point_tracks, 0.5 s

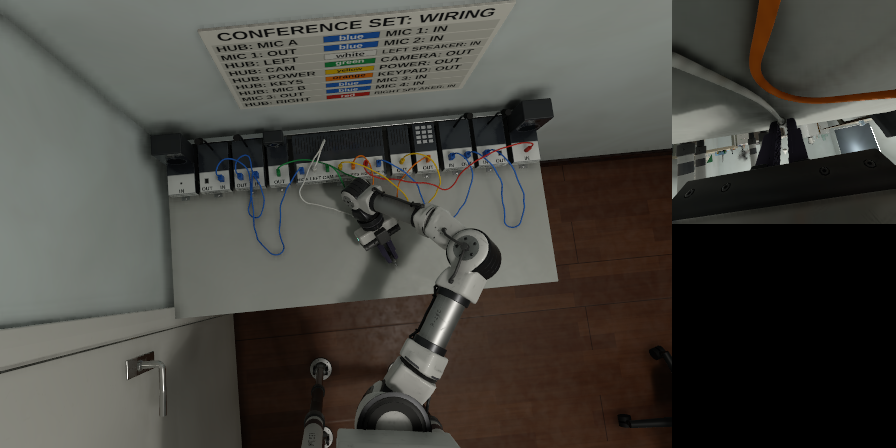R 153 90 1300, 44 75 49, 84 -54 7, 11. Base. Camera 1319, 0 -13 -99
0: (372.5, 223.0, 1.242)
1: (385.4, 258.3, 1.299)
2: (394.5, 252.3, 1.301)
base: (0.000, 0.000, 0.000)

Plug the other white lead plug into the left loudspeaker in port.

0: (372.2, 220.4, 1.213)
1: (387.0, 255.5, 1.271)
2: (393.1, 251.5, 1.273)
